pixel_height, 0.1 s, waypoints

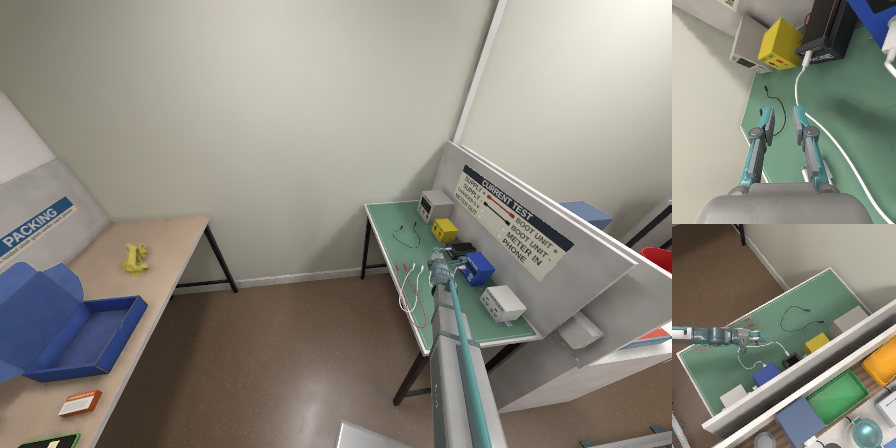R 483 782 746, 32 34 88, 39 80 -45, 25. Base. Camera 877, 0 63 78, 100 0 0

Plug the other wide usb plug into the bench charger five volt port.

R430256088460476472500 B500500500
